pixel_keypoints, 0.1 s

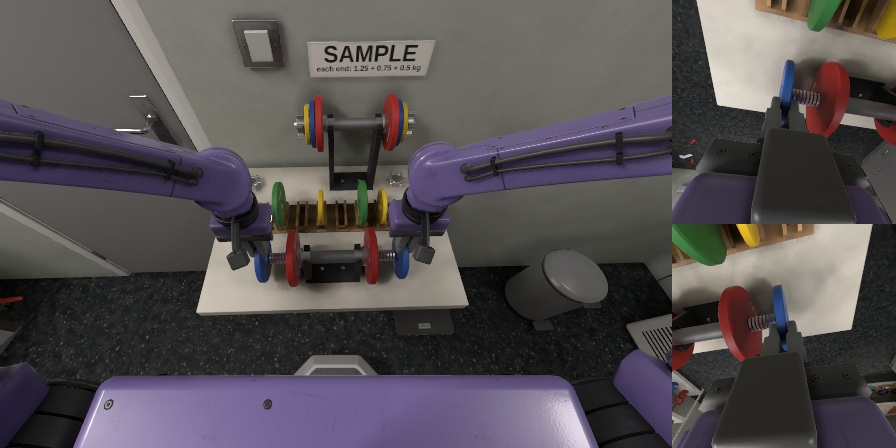R 142 43 537, 0 54 84, 100 -2 2, 12. L -159 50 531, 0 54 84, 100 -2 1, 12. Base. Head 0 57. Camera 1440, 0 -54 -84

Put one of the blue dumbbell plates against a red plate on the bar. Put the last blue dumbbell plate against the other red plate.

R573479495554530496564529496 L411485495433535496423536496
